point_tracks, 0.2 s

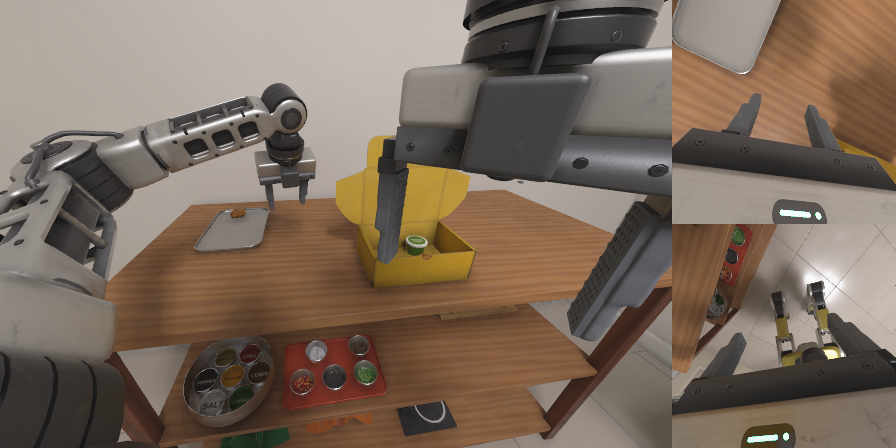R 93 34 163, 0 89 45, 81 26 -52, 110. L -113 -54 541, -13 63 76, 93 -18 32, 60. Base. Head 36 27. Camera 335, 0 -89 -45
0: (535.2, 65.0, 0.109)
1: (382.7, 242.9, 0.197)
2: (599.5, 315.5, 0.129)
10: (284.6, 154.8, 0.449)
11: (303.0, 196.8, 0.553)
12: (268.4, 202.1, 0.528)
base: (0.000, 0.000, 0.000)
head: (0.623, 0.467)

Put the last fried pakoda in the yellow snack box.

0: (535.1, 64.0, 0.109)
1: (382.6, 242.5, 0.197)
2: (599.7, 315.0, 0.129)
10: (271.2, 152.8, 0.485)
11: (291.9, 191.4, 0.592)
12: (257.3, 195.7, 0.568)
